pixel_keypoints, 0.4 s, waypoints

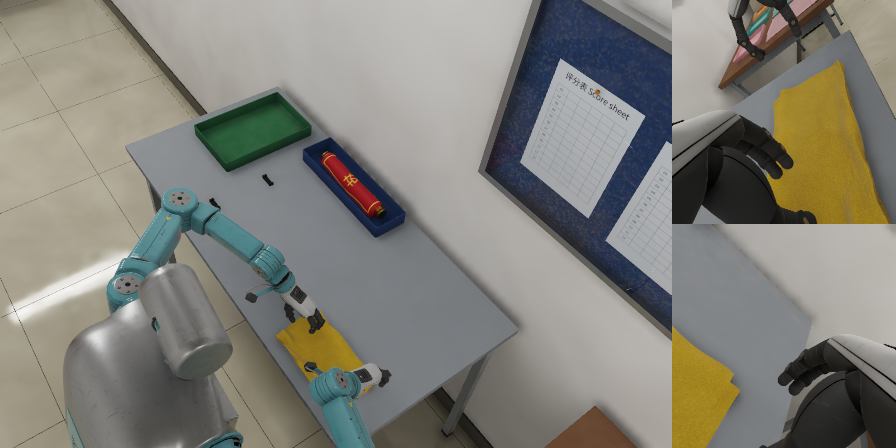R 72 409 1550, 4 59 80, 83 -47 31, 69, tips 15 5 124, 21 89 126, 4 89 126. L -91 270 1699, -2 64 77, -89 -36 29, 46, tips 15 -16 124, 21 -77 125, 4 -77 125. Base. Camera 2324, 5 -64 -77

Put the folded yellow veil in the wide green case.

R543716489525761489557730490t500500500i500500500m500500500 L471609502463630507477660496t500500500i500501500m500500500
